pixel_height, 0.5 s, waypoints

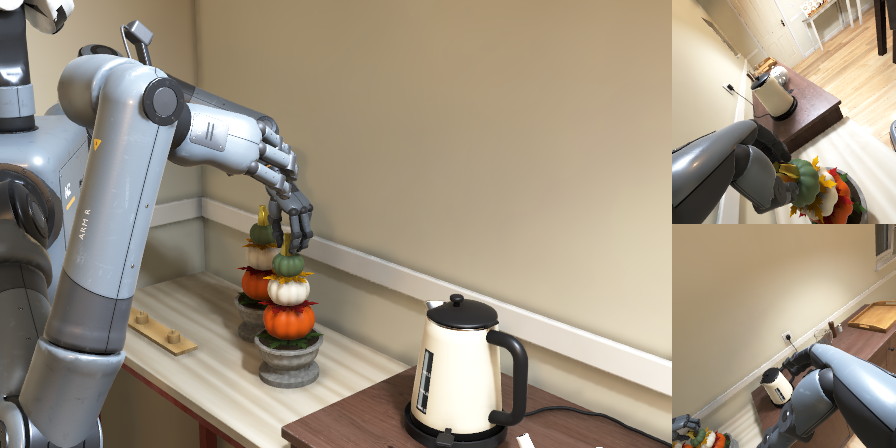R -114 210 943, 1 53 85, 99 10 -8, 96, tips 17 -13 122, 29 106 123, 6 107 125, -18 107 121. L -94 533 1588, -1 100 0, -72 -1 70, 27, tips 17 -26 123, 26 -70 124, 6 -68 124, -13 -42 57. Base. Camera 833, 0 29 96, 100 -1 0

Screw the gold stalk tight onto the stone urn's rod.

R238158622t500500500 L286242301501433499501t500501500i500501500m500499500r500501504 B500500500
